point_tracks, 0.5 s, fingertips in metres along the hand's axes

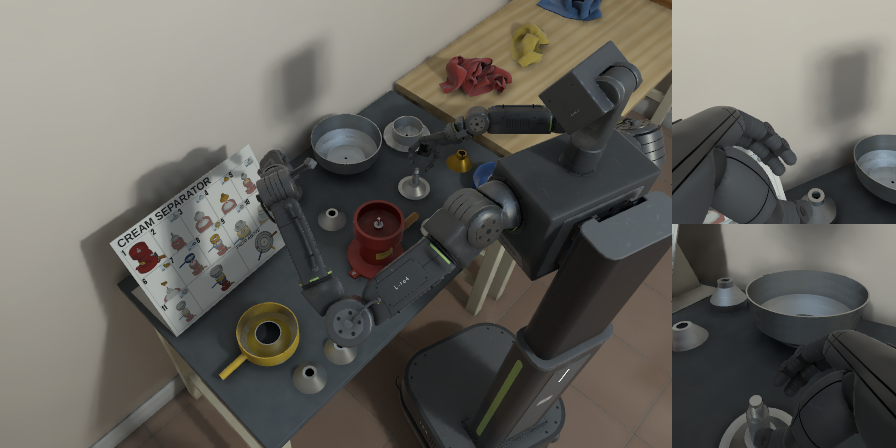R 242 -171 1690, -36 89 29, -83 -44 33, 35, tips 12 15 104, 20 63 105, 5 63 105, -8 34 56, -17 33 50. L -107 -129 1348, 35 9 93, 65 69 -31, 30, tips 12 -18 105, 20 -60 105, 5 -60 105, -8 -34 56, -18 -33 50. Base. Camera 2117, 0 -60 -80
0: (435.6, 124.8, 1.655)
1: (427.3, 167.6, 1.681)
2: (410.4, 159.8, 1.699)
3 thumb: (0.012, 0.015, 0.104)
4 index: (0.020, 0.063, 0.105)
5 middle: (0.005, 0.063, 0.105)
6 ring: (-0.008, 0.034, 0.056)
7 little: (-0.017, 0.033, 0.050)
10: (264.2, 157.2, 1.237)
11: (295.2, 174.4, 1.341)
12: (281.7, 160.0, 1.356)
13 thumb: (0.012, -0.018, 0.105)
14 index: (0.020, -0.060, 0.105)
15 middle: (0.005, -0.060, 0.105)
16 ring: (-0.008, -0.034, 0.056)
17 little: (-0.018, -0.033, 0.050)
base: (0.000, 0.000, 0.000)

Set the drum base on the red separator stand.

0: (431.6, 136.0, 1.671)
1: (423.4, 178.3, 1.697)
2: (406.7, 170.4, 1.716)
6 ring: (-0.009, 0.034, 0.055)
7 little: (-0.018, 0.033, 0.050)
10: (264.2, 157.2, 1.237)
11: (295.2, 174.4, 1.341)
12: (281.6, 160.0, 1.356)
14 index: (0.020, -0.061, 0.105)
16 ring: (-0.008, -0.034, 0.055)
